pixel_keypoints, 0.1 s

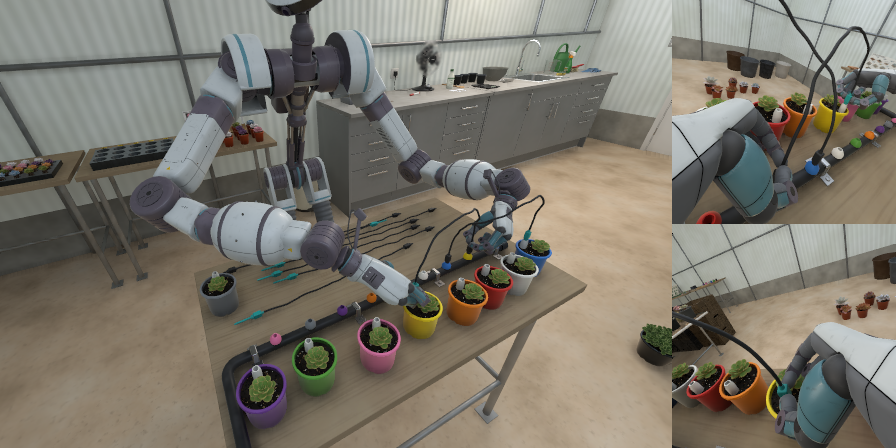R 189 157 719, 68 33 66, 47 49 -73, 0, tips 21 42 133, 27 70 135, 9 56 78. L 401 69 910, -70 66 28, -13 -50 86, 0, tips 27 -45 133, 28 -66 135, 9 -55 86. Base. Camera 637, -3 -84 -54

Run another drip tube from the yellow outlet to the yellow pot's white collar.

R550584502575596498579601506t503514493i502488493m500500500 L666494501t498490495i502509494m500500500
